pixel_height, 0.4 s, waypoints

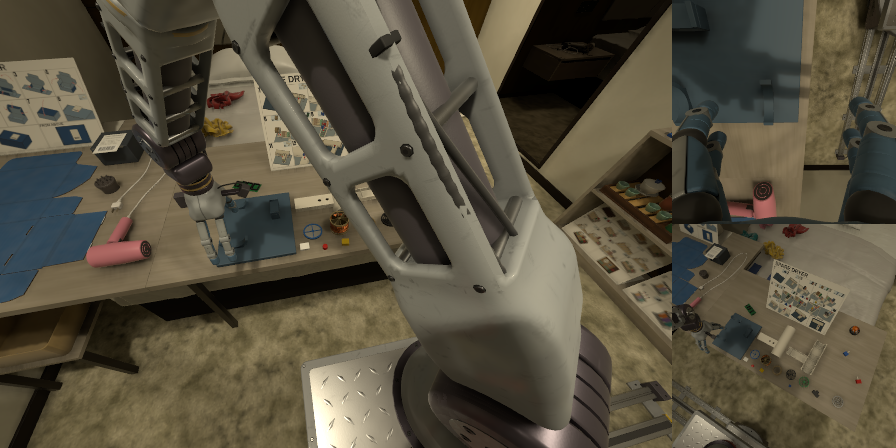R -266 478 361, 0 100 0, 21 0 -98, 126, tips 18 -74 147, 18 74 147, -18 74 147, -18 -74 147. Base. Camera 591, 0 78 63, 100 0 0

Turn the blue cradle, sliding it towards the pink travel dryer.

R228238087500500500500r500500500
